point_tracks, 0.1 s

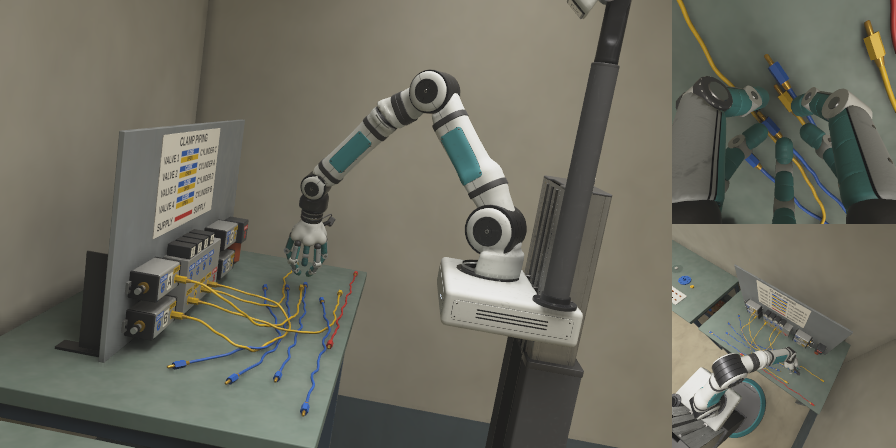R -90 123 1961, -15 90 40, -1 41 -91, 39, tips 0 -35 147, 23 -8 147, 14 20 147, -14 20 147, -23 -8 146. Base. Camera 565, 15 -97 -19
0: (308.8, 228.3, 1.912)
1: (303.6, 261.8, 1.988)
2: (302.6, 271.7, 1.933)
3: (0.000, -0.035, 0.147)
4: (0.023, -0.008, 0.147)
5: (0.014, 0.020, 0.147)
6: (-0.014, 0.020, 0.147)
7: (-0.023, -0.008, 0.146)
base: (0.000, 0.000, 0.000)

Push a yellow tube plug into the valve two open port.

0: (309.1, 232.4, 1.894)
1: (303.5, 260.8, 1.985)
2: (302.7, 273.6, 1.935)
3: (0.000, -0.034, 0.146)
4: (0.024, -0.008, 0.147)
6: (-0.015, 0.021, 0.146)
7: (-0.024, -0.008, 0.146)
